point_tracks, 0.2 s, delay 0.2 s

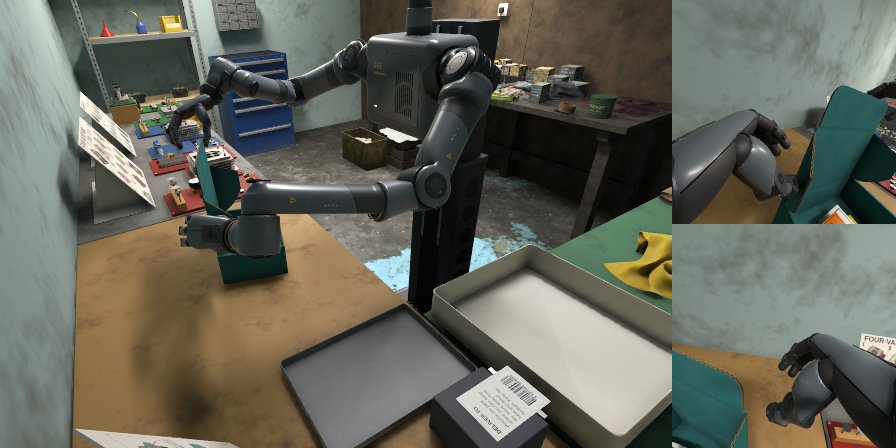R -389 -221 1035, 9 100 1, -96 9 -28, 50, tips 17 14 123, 27 80 125, 6 81 124, -16 81 121. L -271 8 833, -19 5 98, 98 6 19, 39, tips 16 -19 124, 26 -75 125, 6 -75 124, -15 -75 121. Base. Camera 597, -5 -86 -50
0: (186.9, 96.9, 1.034)
1: (204.6, 140.9, 1.044)
2: (177.2, 141.7, 1.025)
3: (0.017, 0.014, 0.123)
4: (0.027, 0.080, 0.125)
5: (0.006, 0.081, 0.124)
6: (-0.016, 0.081, 0.121)
10: (202.3, 224.2, 0.716)
11: (224.7, 227.5, 0.839)
12: (196.2, 225.8, 0.828)
13: (0.016, -0.019, 0.124)
14: (0.026, -0.075, 0.125)
15: (0.006, -0.075, 0.124)
16: (-0.015, -0.075, 0.121)
base: (0.000, 0.000, 0.000)

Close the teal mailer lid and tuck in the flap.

0: (203.4, 120.6, 1.110)
1: (219.0, 158.4, 1.092)
2: (192.9, 158.9, 1.071)
10: (202.4, 224.2, 0.715)
11: (224.7, 227.5, 0.839)
12: (196.1, 225.9, 0.827)
13: (0.017, -0.019, 0.124)
14: (0.026, -0.074, 0.125)
base: (0.000, 0.000, -0.001)
